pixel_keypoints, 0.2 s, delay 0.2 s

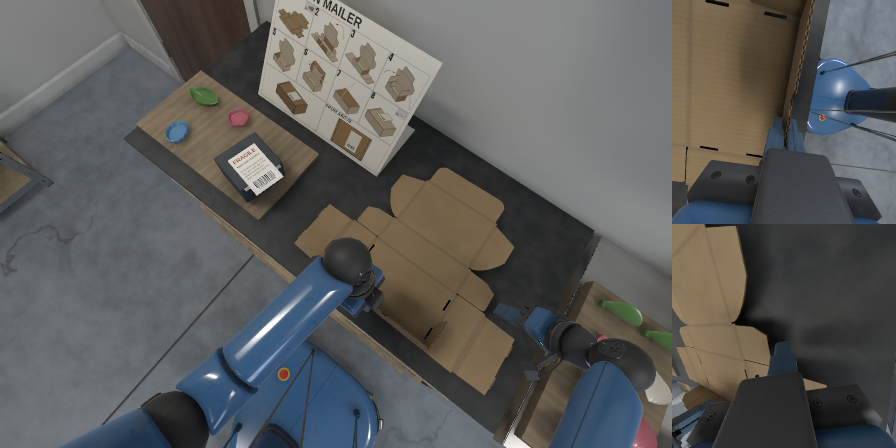R 372 195 679, -29 -9 95, 71 65 28, 0. L 65 169 657, 21 50 84, -62 73 -28, 7. Base. Camera 726, 5 -32 -95

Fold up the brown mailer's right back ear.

R692646539643611532648618532 L520586502526620502531609500 B500500500
